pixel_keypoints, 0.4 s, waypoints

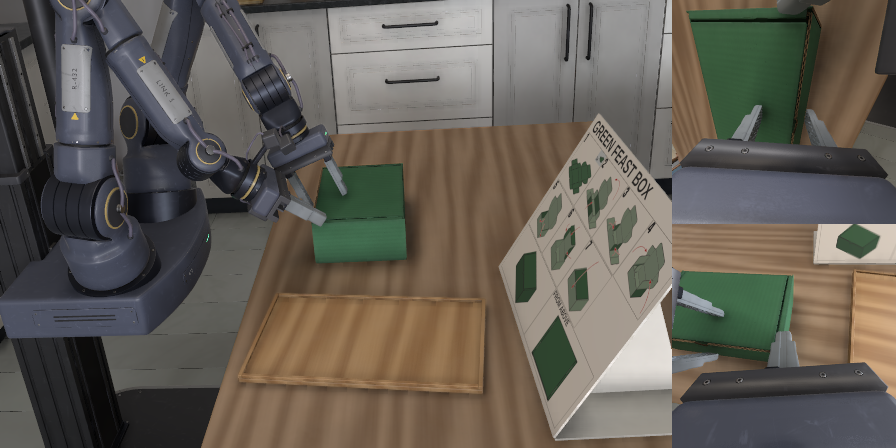R -31 -11 1386, 83 43 34, 14 43 -89, 0. L -20 -54 1496, 45 81 38, -89 38 26, 60. Base. Camera 699, -8 -89 -45

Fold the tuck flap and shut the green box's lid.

R421443501479486503481495499 L458376502470469501506447502 B500500500
